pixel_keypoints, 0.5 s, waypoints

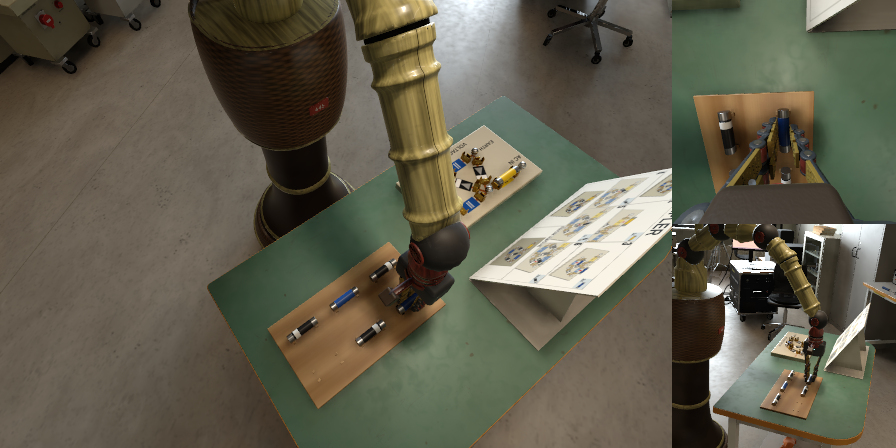R 160 160 756, 4 48 88, 60 69 -41, 17. Base. Camera 1629, -4 -48 -88

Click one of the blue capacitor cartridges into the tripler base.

R591552442577581446584592455 B500500500
